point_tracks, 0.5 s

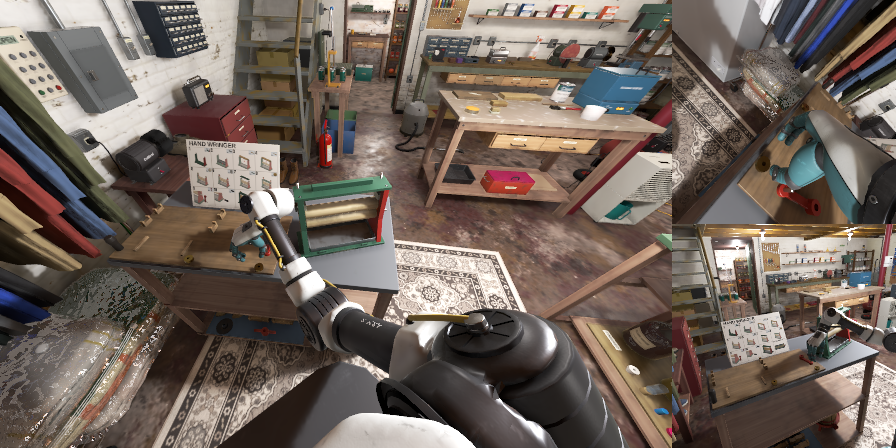R -267 100 709, -5 71 70, -99 8 -14, 39, tips 15 20 124, 24 74 125, 7 74 125, -10 40 66, -21 39 60. Base. Head -35 43. Camera 674, 2 -70 -71
0: (241.3, 228.3, 0.625)
1: (260.4, 253.6, 0.713)
2: (241.0, 255.4, 0.705)
3: (0.015, 0.020, 0.124)
4: (0.024, 0.074, 0.125)
5: (0.007, 0.074, 0.125)
6: (-0.010, 0.040, 0.066)
7: (-0.021, 0.039, 0.060)
base: (0.000, 0.000, 0.000)
head: (-0.607, 0.758)

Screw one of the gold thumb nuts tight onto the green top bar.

0: (246.5, 235.8, 0.651)
1: (265.1, 258.2, 0.742)
2: (246.5, 261.7, 0.731)
5: (0.007, 0.075, 0.125)
head: (-0.606, 0.759)
